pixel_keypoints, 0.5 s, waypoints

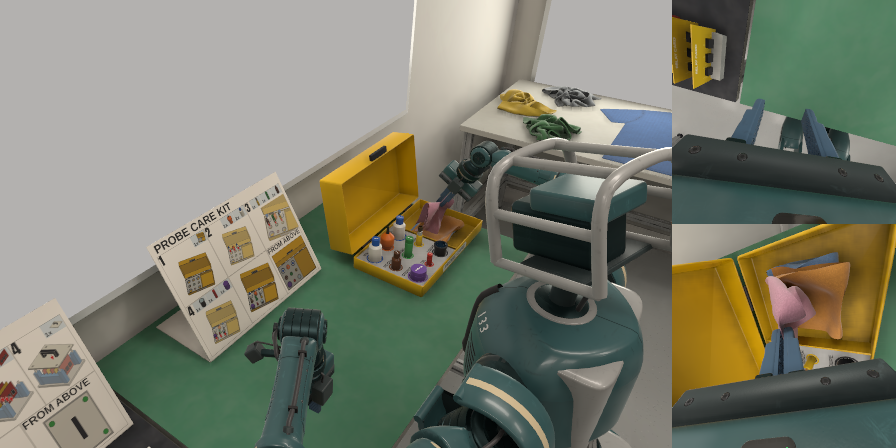R 314 -68 1589, -40 57 72, 72 68 -14, 3. L -52 328 912, -1 83 56, 52 -48 71, 49. Base. Camera 1753, 0 -83 -56

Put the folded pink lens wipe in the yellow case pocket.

R638444499612478498615483499 L467716500 B500500500
